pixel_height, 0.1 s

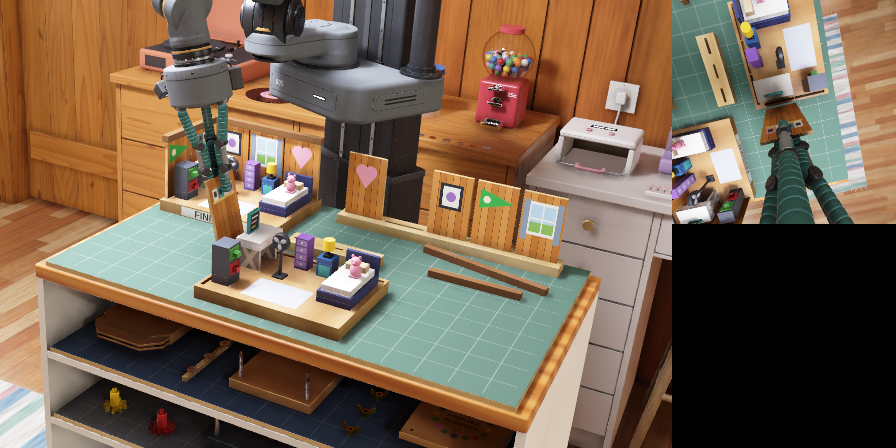R -153 529 1405, 22 97 -8, 6 -10 -99, 11. Base. Camera 681, 3 38 92, 100 -7 0

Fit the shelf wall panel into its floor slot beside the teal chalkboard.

R221184152500500499497 B500500500
